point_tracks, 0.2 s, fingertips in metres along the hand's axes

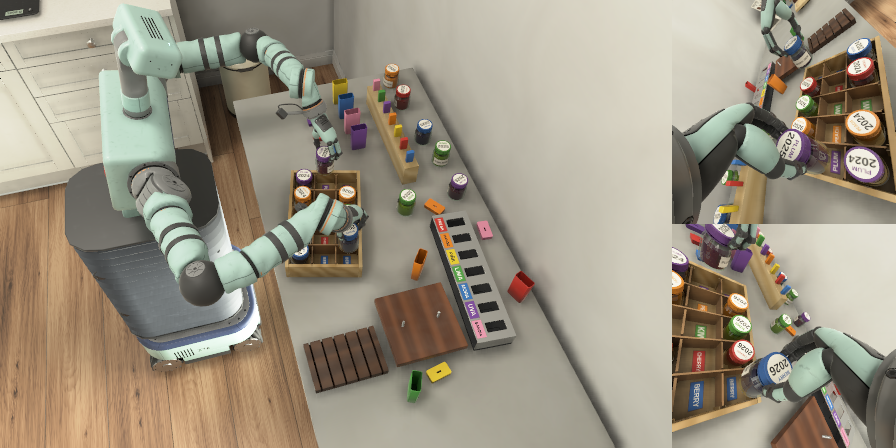R 34 15 1372, -1 57 82, 71 -58 40, 39, tips 12 12 105, 17 64 105, 3 63 105. L -28 -192 1514, -1 57 82, -70 -59 40, 39, tips 12 -10 104, 18 -63 105, 4 -61 105. Base. Camera 2158, 0 -57 -82
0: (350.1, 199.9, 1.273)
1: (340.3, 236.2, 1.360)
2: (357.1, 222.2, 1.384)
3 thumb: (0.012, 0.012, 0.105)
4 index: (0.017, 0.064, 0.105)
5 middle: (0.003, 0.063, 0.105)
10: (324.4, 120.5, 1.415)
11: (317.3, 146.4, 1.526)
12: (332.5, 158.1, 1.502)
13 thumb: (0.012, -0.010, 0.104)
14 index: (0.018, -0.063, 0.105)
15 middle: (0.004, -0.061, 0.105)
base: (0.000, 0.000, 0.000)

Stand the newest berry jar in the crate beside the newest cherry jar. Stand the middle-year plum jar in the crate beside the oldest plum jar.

0: (350.4, 205.4, 1.284)
1: (342.0, 238.4, 1.376)
2: (354.5, 227.9, 1.393)
3 thumb: (0.013, 0.034, 0.101)
4 index: (0.017, 0.051, 0.102)
5 middle: (0.004, 0.055, 0.103)
10: (324.0, 125.3, 1.426)
11: (318.6, 152.3, 1.533)
12: (330.0, 161.0, 1.516)
13 thumb: (0.014, -0.032, 0.100)
14 index: (0.017, -0.048, 0.102)
15 middle: (0.003, -0.052, 0.103)
